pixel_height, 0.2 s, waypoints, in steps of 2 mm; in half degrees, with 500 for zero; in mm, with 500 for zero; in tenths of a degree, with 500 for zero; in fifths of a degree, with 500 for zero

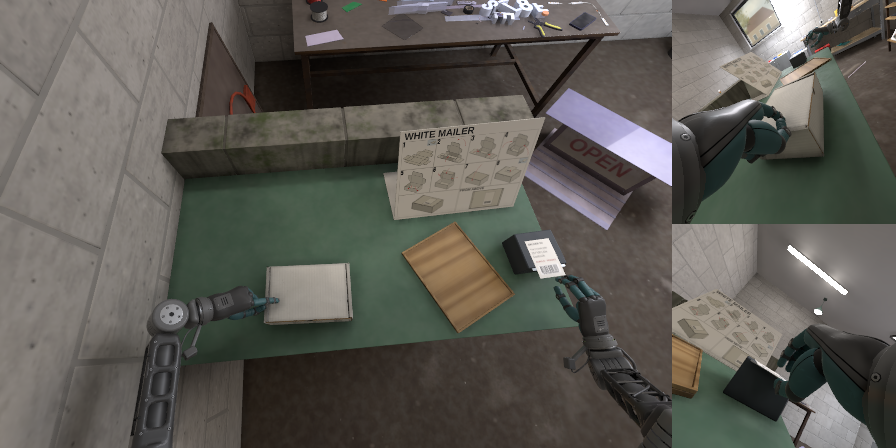R 627 798 166, -11 54 83, -8 -84 53, 20, tips 16 33 122, 23 67 124, 6 67 124, -10 40 65. L -223 815 108, 26 97 4, -84 24 -48, 0, tips 33 -78 95, 29 -110 121, 5 -40 64, -10 -38 59. Base. Head -5 66. Camera 1741, 0 91 41, 100 0 0

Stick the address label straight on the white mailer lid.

R555276471500500500516t499488503i501505501m501505502r500500501 L255307463500500500500t500499500i500501500m500500500r500500500 B500500500
